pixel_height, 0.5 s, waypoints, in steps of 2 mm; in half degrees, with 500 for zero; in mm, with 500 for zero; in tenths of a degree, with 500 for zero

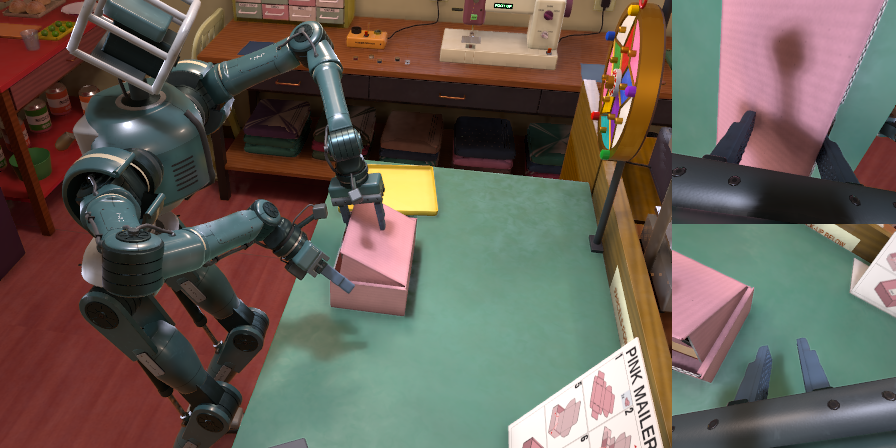R 11 846 935, 75 65 -12, 27 -45 -85, 30. L 62 868 1153, 23 97 -3, -96 23 18, 63. Base. Camera 1848, 0 60 80, 100 1 0

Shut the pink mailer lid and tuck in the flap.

R350283509471475512500 L356232476503500518530 B500500500
